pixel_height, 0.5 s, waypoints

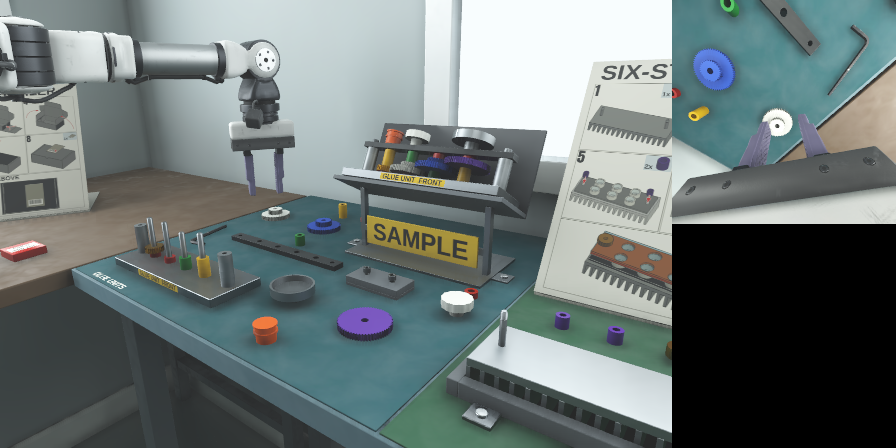R -139 203 880, -1 100 -1, -97 -1 -25, 39. Base. Camera 269, -1 30 95, 100 4 0

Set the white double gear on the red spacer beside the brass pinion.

R272190054501500500500 B500500500
